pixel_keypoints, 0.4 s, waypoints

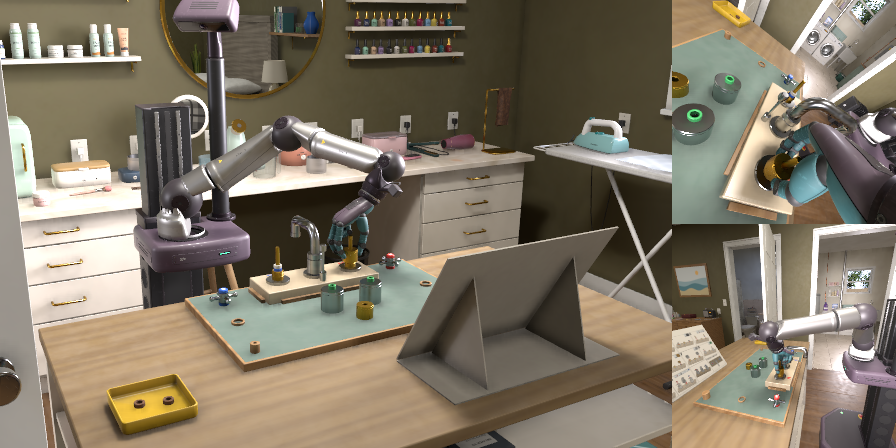R 36 70 1825, 2 96 27, -95 10 -30, 30, tips 13 23 124, 23 68 126, 6 68 125, -10 43 56, -22 42 51. Base. Camera 674, 1 -96 -28

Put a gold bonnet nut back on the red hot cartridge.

R514472500524540497502541505t501495500i500506500m500504500r500500500l500500500 B500500500
